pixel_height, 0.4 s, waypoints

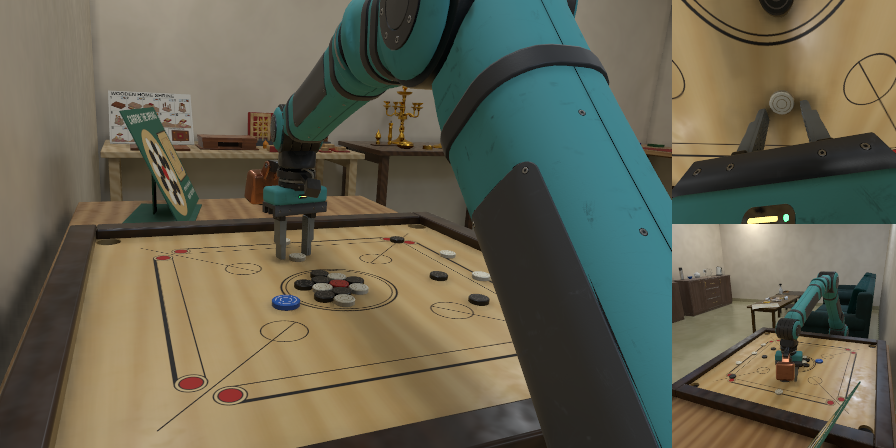R -66 274 919, 0 100 0, -80 0 -60, 45. Base. Camera 289, 1 23 97, 100 -5 0

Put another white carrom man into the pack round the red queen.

R293250013500500500482 B500500500
